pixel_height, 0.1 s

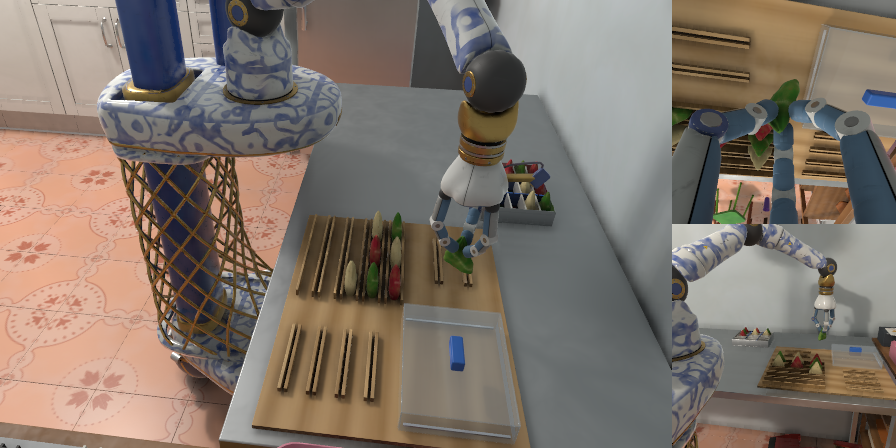R 199 489 614, 1 100 -1, -48 -1 -88, 11, tips 0 -14 146, 11 7 146, -12 6 146. Base. Camera 629, 1 60 80, 100 -2 0

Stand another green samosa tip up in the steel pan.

R468233140501481500489t500504498i497497498m503498498 B500500500
